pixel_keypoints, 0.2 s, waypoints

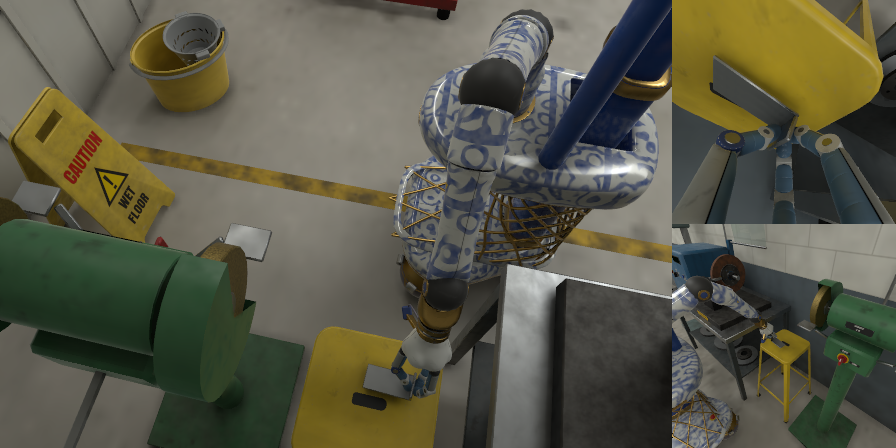R 155 317 997, -11 83 55, 98 20 -10, 0, tips 0 -12 146, 4 4 145, -5 3 145. Camera 1727, -1 -45 -89

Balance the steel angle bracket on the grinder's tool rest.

R593663463567726467590734464t500523485i473483475m528484476
